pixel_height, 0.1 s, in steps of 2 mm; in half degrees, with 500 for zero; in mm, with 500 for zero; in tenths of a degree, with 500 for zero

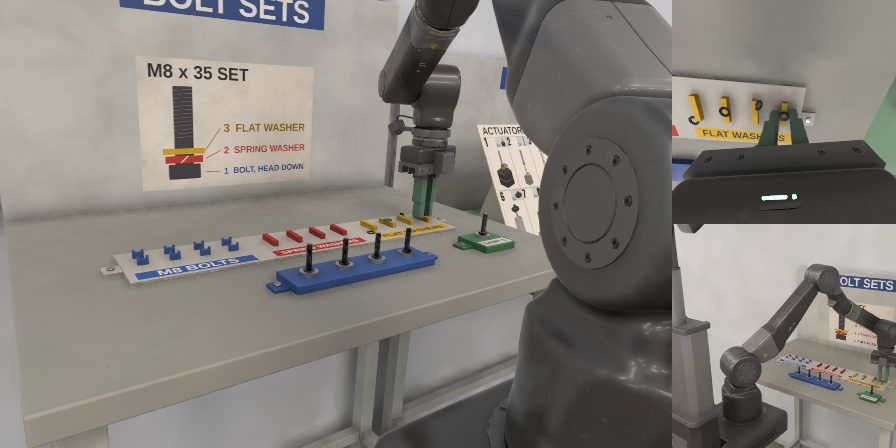R 175 232 895, 0 100 0, 72 0 69, 15. Base. Camera 1116, 2 29 96, 100 -6 0

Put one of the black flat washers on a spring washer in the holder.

R422206445500499500485 B500500500
